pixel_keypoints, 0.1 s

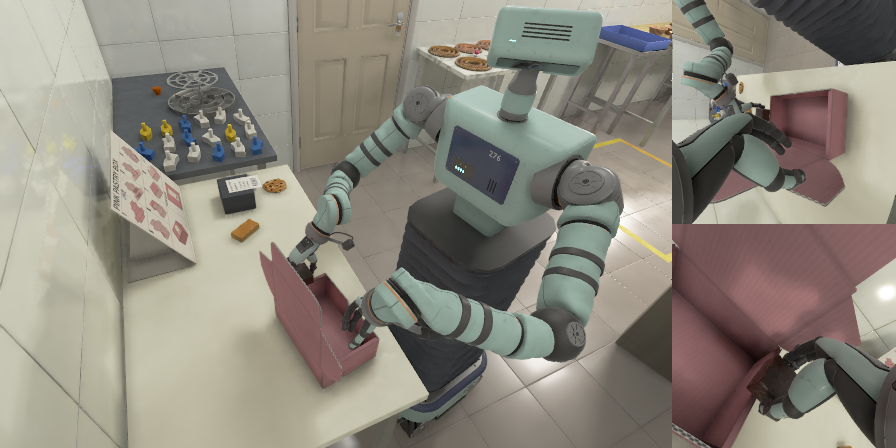R -91 133 978, -5 74 67, -87 31 -39, 46, tips 12 10 105, 19 68 106, 4 68 106. L 30 216 731, -43 82 38, 11 47 -88, 32, tips 13 -17 104, 18 -62 105, 4 -62 105. Base. Camera 871, 5 -74 -67

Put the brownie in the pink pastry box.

R467545469476587469458600472t500504500i500497500m500498500 L543595500516680496512649503t500500500i500500500m500499499 B500500500
